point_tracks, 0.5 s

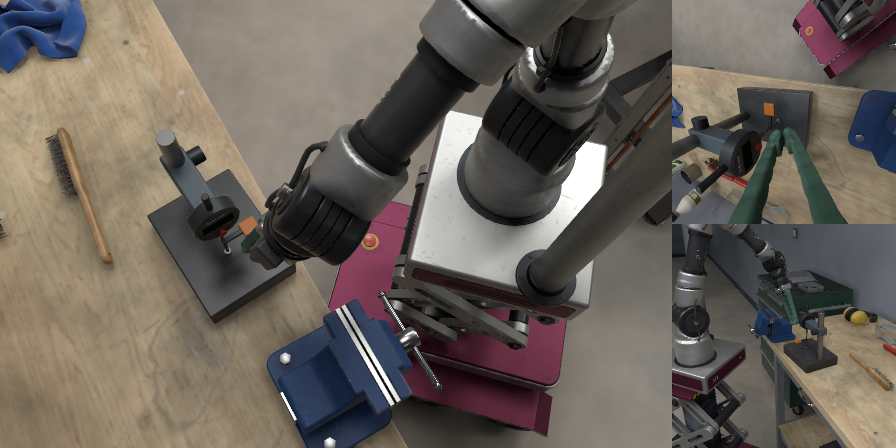R -107 32 811, -36 15 92, 67 73 14, 0. Camera 907, 1 -40 -92
0: (280.4, 234.9, 0.701)
1: (250.0, 241.7, 0.810)
2: (260.3, 252.5, 0.812)

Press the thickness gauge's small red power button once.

0: (260.0, 248.1, 0.697)
1: (230.0, 248.7, 0.805)
2: (240.7, 259.2, 0.809)
